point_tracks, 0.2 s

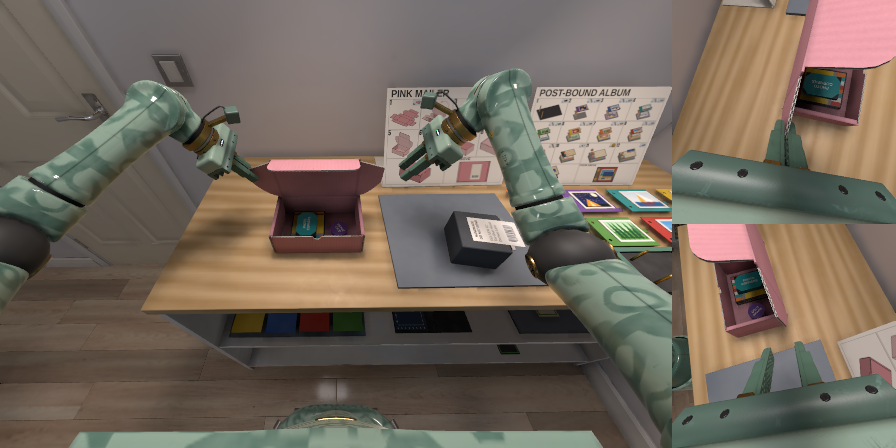R 169 -131 542, -56 44 70, 8 -81 58, 30. L -208 -121 558, 47 39 79, 5 89 -46, 2. Base. Head 0 49. Camera 1353, 0 -66 -75
0: (450.3, 133.1, 0.457)
1: (405.7, 176.1, 0.528)
2: (403.8, 162.3, 0.556)
10: (207.1, 142.1, 0.463)
11: (251.1, 178.0, 0.553)
12: (252.1, 171.1, 0.563)
base: (0.000, 0.000, 0.000)
head: (-0.002, 0.849)

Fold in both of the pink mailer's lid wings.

0: (436.8, 139.4, 0.468)
1: (398.1, 180.5, 0.550)
2: (395.5, 164.9, 0.573)
10: (207.0, 142.4, 0.463)
11: (251.1, 177.8, 0.553)
12: (252.1, 171.4, 0.563)
